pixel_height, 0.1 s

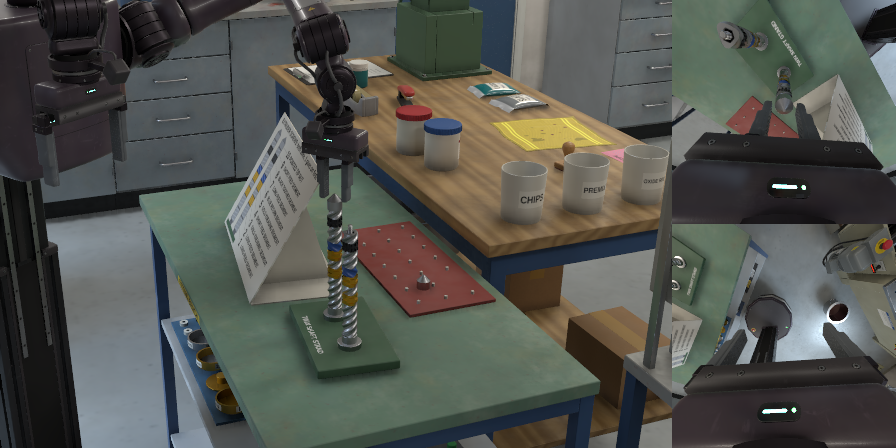R -342 457 1253, 0 100 0, -58 0 -82, 110. L -2 648 1628, 0 100 0, -88 0 48, 34. Base. Camera 924, 0 40 92, 100 0 0

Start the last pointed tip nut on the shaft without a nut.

R085163467500500500500 L335177302500497500500 B500500500
